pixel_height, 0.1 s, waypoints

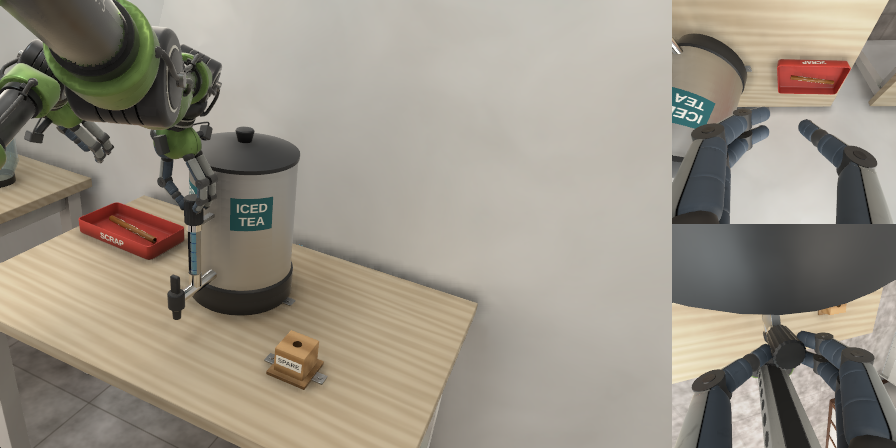R -221 451 917, 24 96 -13, 86 -27 -42, 24, tips 0 -20 143, 12 22 146, -12 21 146. L -444 416 1047, 25 84 48, -86 -4 51, 31, tips 0 25 145, 12 -24 146, -12 -24 147. Base. Camera 724, 4 46 89, 100 -10 0

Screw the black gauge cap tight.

R191201272504564503484t500528487i500474489m500475489 L092148308500500500499t500500500i500500500m500500500 B500500500
